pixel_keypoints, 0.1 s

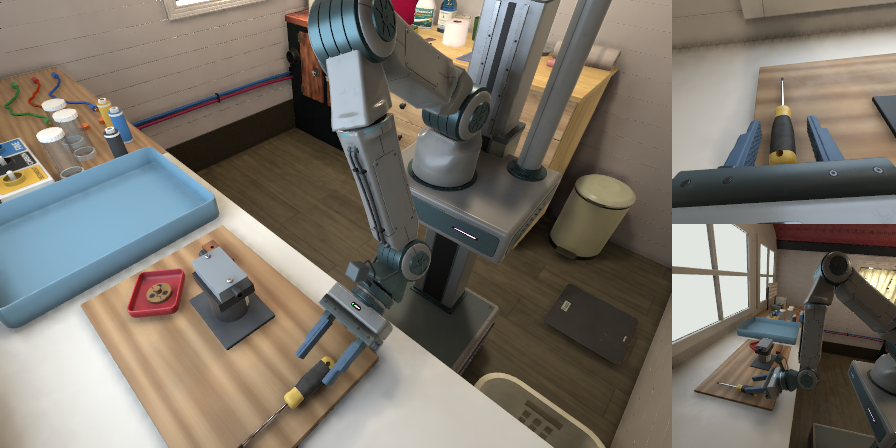R -30 219 591, -65 74 -19, -70 -48 53, 52. Camera 616, 0 -74 -67

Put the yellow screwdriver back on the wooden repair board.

R536578450505694455472649458
